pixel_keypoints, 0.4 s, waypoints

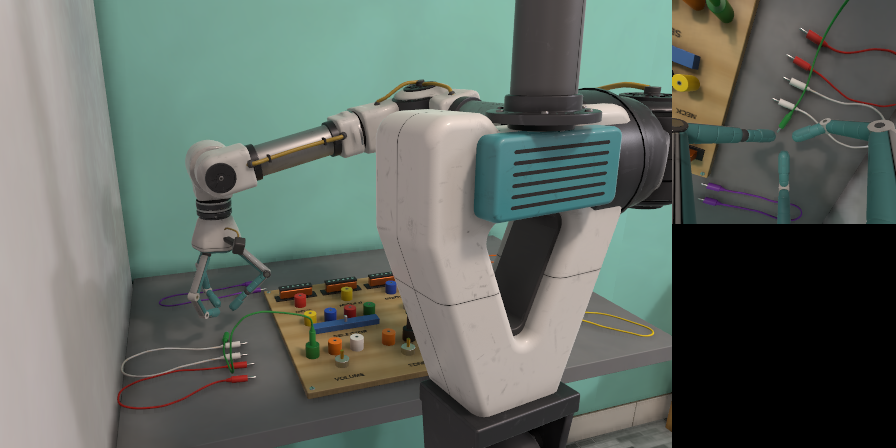R -208 177 992, 1 95 31, -99 5 -15, 25, tips 0 -19 168, 16 9 168, -16 9 168. Base. Camera 516, -1 -95 -31

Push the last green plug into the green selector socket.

R382558501398646501377648502t500500500i500500500m500500500 B500500500
